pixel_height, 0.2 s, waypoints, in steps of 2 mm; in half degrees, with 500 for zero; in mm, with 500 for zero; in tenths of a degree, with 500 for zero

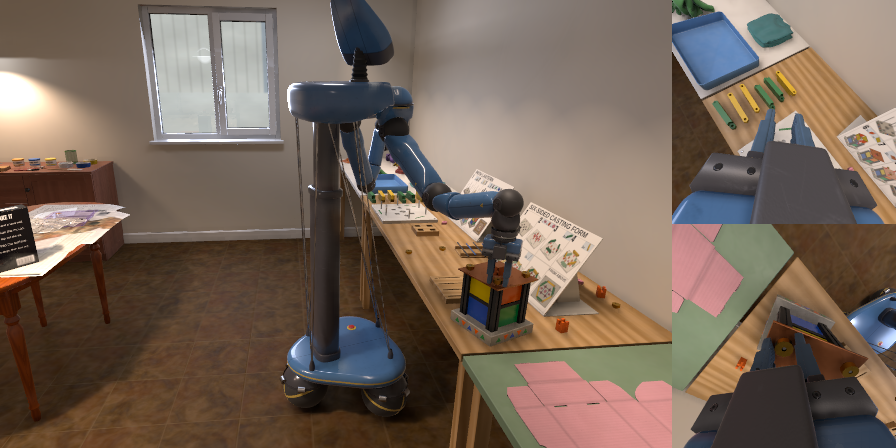R 458 531 1117, 0 100 0, -87 0 49, 31. L 348 368 2464, 47 65 60, 79 0 -62, 26. Base. Camera 1523, 0 31 95, 100 -1 0

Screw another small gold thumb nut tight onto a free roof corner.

R497279497500446500500 L397148577499500499500 B500500500
